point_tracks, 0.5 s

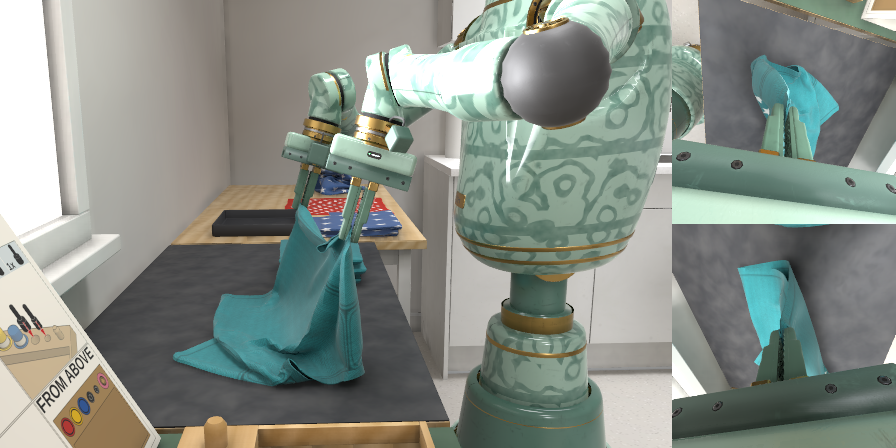R -65 -37 1142, -28 96 10, 94 25 22, 3. L 19 11 834, -28 95 10, -96 -27 -5, 4. Base. Camera 1180, -1 -98 -20
0: (317.5, 139.3, 1.131)
1: (293.4, 201.1, 1.140)
2: (305.6, 204.5, 1.145)
10: (374.8, 144.2, 0.822)
11: (340.7, 228.6, 0.834)
12: (357.9, 233.5, 0.835)
base: (0.000, 0.000, 0.000)

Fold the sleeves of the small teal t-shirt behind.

0: (296.2, 112.7, 1.106)
1: (268.0, 174.5, 1.112)
2: (278.7, 178.3, 1.117)
10: (348.6, 111.4, 0.798)
11: (309.0, 196.7, 0.807)
12: (324.0, 202.1, 0.809)
